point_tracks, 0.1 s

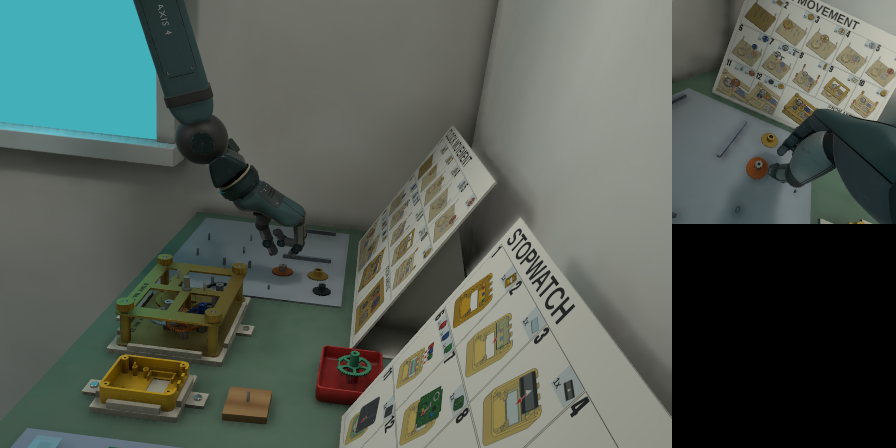R -90 44 972, -4 78 62, 98 15 -14, 7, tips 15 31 124, 15 63 126, 6 43 74. Base. Camera 1230, 10 -94 -33
0: (279.8, 191.1, 0.897)
1: (273.8, 247.7, 0.974)
2: (289.2, 250.3, 0.970)
3: (0.015, 0.031, 0.124)
4: (0.015, 0.063, 0.126)
5: (0.006, 0.043, 0.074)
base: (0.000, 0.000, 0.000)

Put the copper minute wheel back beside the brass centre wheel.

0: (281.0, 192.6, 0.907)
1: (274.6, 248.6, 0.984)
2: (290.0, 251.1, 0.980)
3: (0.016, 0.032, 0.125)
4: (0.015, 0.063, 0.125)
5: (0.006, 0.044, 0.075)
